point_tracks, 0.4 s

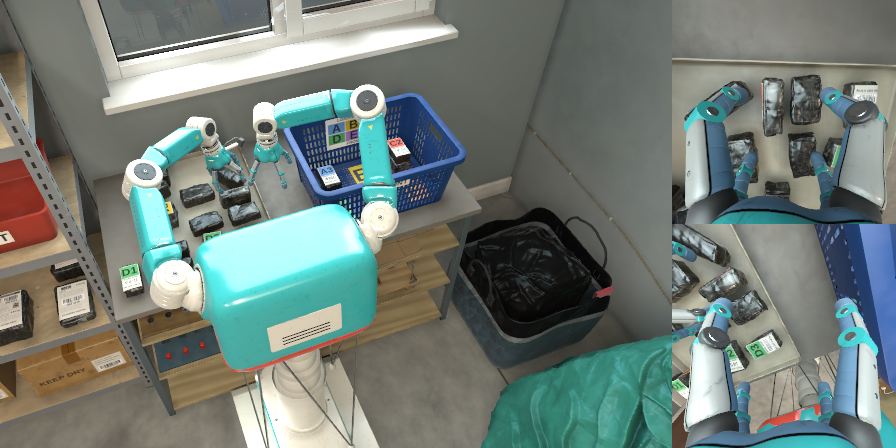R -201 -162 1766, -2 61 79, 63 62 -46, 126, tips 0 -73 123, 73 0 123, 0 73 123, -73 0 124. L -350 -152 1882, 26 63 73, 89 13 -43, 100, tips 0 57 123, 56 0 123, 0 -57 123, -57 0 123. Base. Camera 1447, 0 -67 -75
0: (266.6, 142.2, 1.671)
1: (255.9, 157.0, 1.800)
2: (283.6, 184.4, 1.732)
3: (0.000, -0.073, 0.123)
4: (0.073, 0.000, 0.123)
5: (0.000, 0.073, 0.123)
6: (-0.073, 0.000, 0.124)
10: (213.0, 150.2, 1.794)
11: (243.3, 178.5, 1.856)
12: (213.5, 175.0, 1.908)
13: (0.000, 0.057, 0.123)
14: (0.056, 0.000, 0.123)
15: (0.000, -0.057, 0.123)
16: (-0.057, 0.000, 0.123)
base: (0.000, 0.000, 0.000)

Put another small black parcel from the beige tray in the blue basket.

0: (249.6, 178.5, 1.693)
1: (233.9, 194.0, 1.809)
2: (272.3, 213.7, 1.769)
5: (0.000, 0.072, 0.123)
10: (212.4, 149.0, 1.795)
11: (242.3, 176.5, 1.865)
12: (212.0, 171.3, 1.913)
